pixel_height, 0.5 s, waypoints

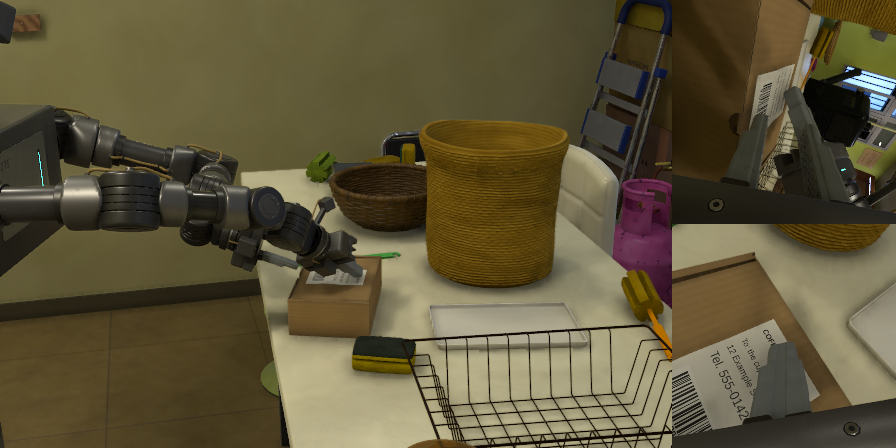R 26 708 1701, 59 64 49, 80 -39 -46, 0. L -94 686 1728, 94 31 -13, 31 -95 -4, 27. Base. Camera 800, -1 34 94, 100 2 0

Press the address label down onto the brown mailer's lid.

R336268092500500501500 L286212186500500500523 B500500500
